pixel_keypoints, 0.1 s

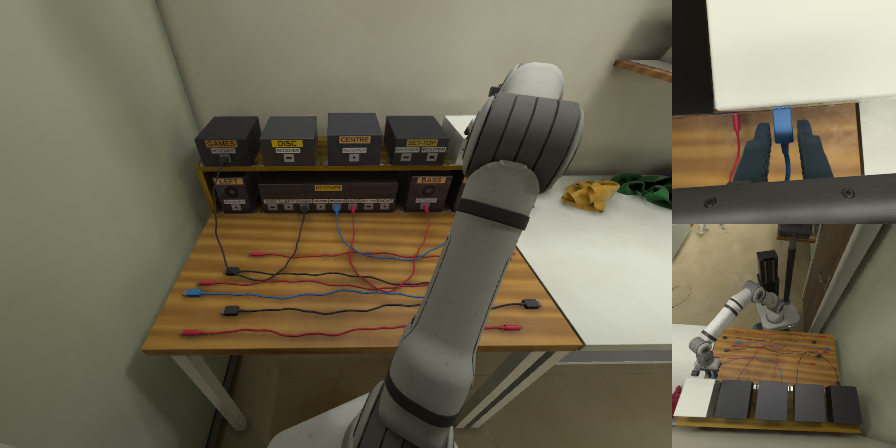R 383 -182 769, 0 45 89, 100 -1 1, 23. Base. Head -21 41. Camera 1359, 0 -76 -66

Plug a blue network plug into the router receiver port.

R659351501627401501645401501 B500500500
